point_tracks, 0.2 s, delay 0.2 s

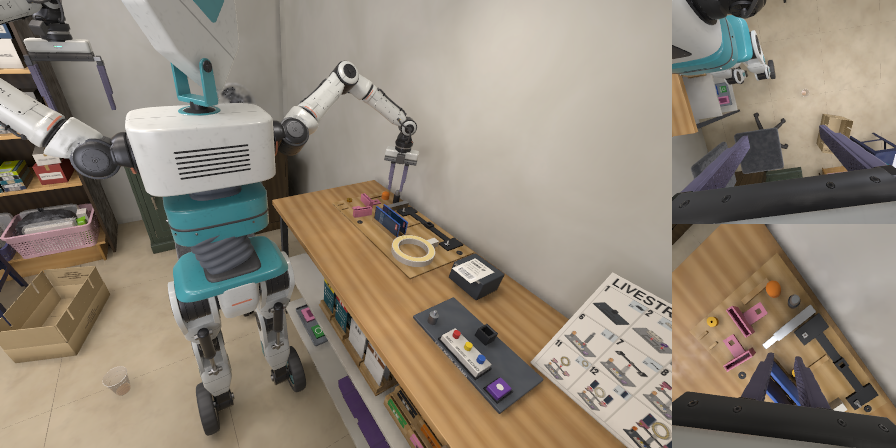R 256 -158 1286, -7 83 55, 95 22 -22, 37. L -730 -340 866, -6 82 56, -88 22 -42, 128. Base. Camera 720, 6 -83 -56
0: (399.7, 159.7, 1.219)
1: (387.9, 184.9, 1.292)
2: (401.2, 187.5, 1.280)
10: (64.5, 58.4, 0.799)
11: (50.1, 106.9, 0.835)
12: (113.4, 104.1, 0.898)
base: (0.000, 0.000, 0.000)

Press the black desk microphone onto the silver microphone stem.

0: (399.3, 159.6, 1.221)
1: (387.6, 184.8, 1.293)
2: (400.8, 187.4, 1.280)
10: (64.6, 58.6, 0.801)
11: (50.3, 107.0, 0.837)
12: (113.4, 104.2, 0.899)
base: (0.066, 0.000, 0.003)
